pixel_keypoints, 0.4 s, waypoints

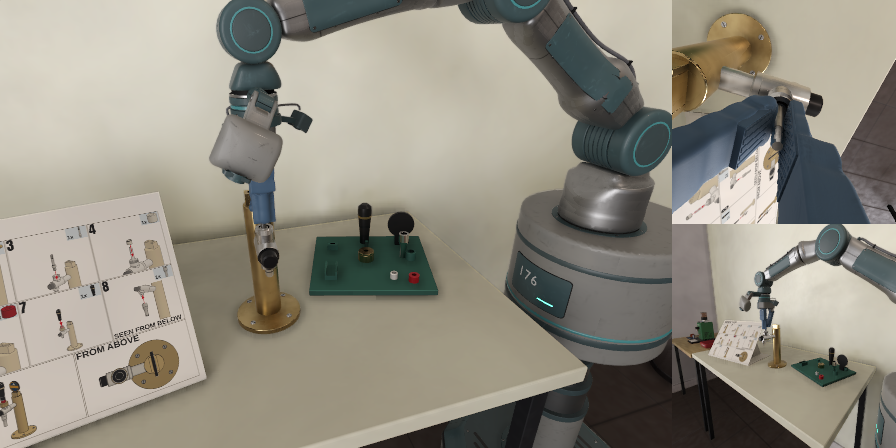R -109 -16 605, 0 91 42, 30 40 -86, 7. Base. Camera 497, -2 -90 -43

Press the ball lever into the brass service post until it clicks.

R421383514428495508430503518 B500500500
